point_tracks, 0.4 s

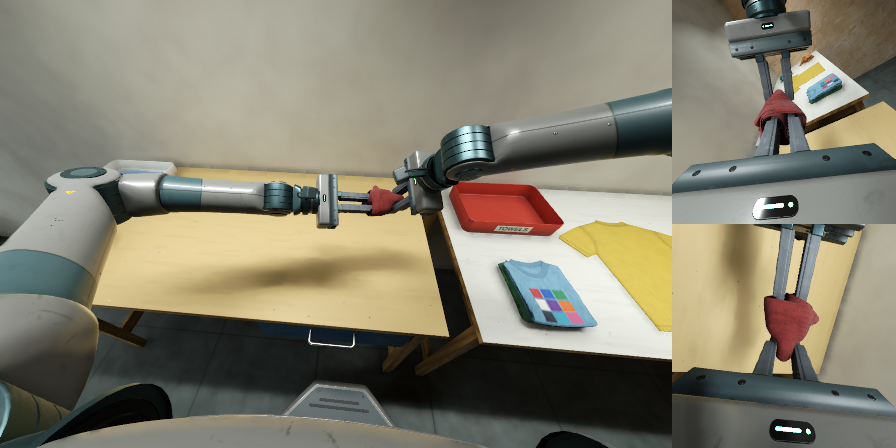R 151 -53 606, -23 23 95, -5 -97 23, 23. L 115 -52 587, 98 3 22, 3 97 -24, 14. Base. Head 5 48. Camera 1473, 0 -67 -75
0: (416.1, 186.2, 0.493)
1: (391.6, 211.0, 0.601)
2: (389.8, 195.8, 0.611)
10: (334.3, 201.1, 0.561)
11: (379.6, 209.4, 0.583)
12: (378.6, 197.1, 0.591)
base: (0.000, 0.000, 0.000)
head: (0.089, 0.838)

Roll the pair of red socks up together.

0: (420.4, 187.3, 0.495)
1: (395.5, 211.2, 0.604)
2: (393.8, 197.5, 0.613)
10: (334.3, 200.9, 0.560)
11: (379.6, 209.1, 0.583)
12: (378.5, 196.6, 0.591)
